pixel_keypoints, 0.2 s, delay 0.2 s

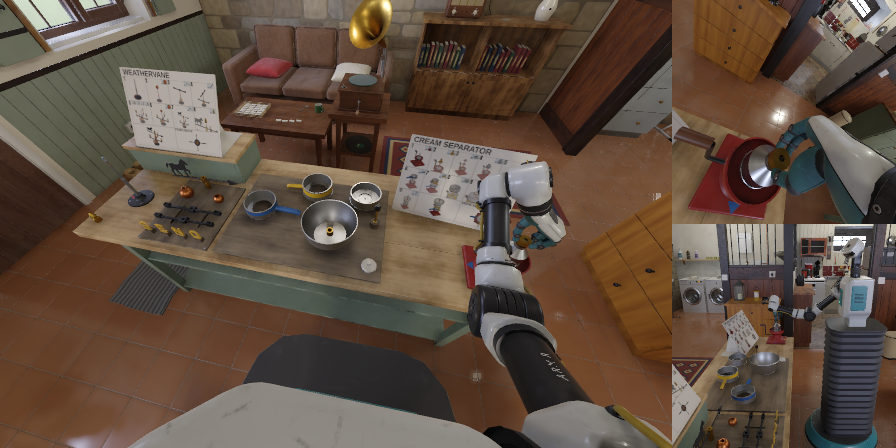R 535 46 643, 0 62 79, 91 32 -25, 25, tips 15 26 124, 24 66 125, 6 65 125, -10 43 56, -22 42 51. Base. Camera 733, 0 -62 -79

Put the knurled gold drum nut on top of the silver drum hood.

R719481503677522496697524508t500498500i500502500m500502500r500500500l500500500 B500500500
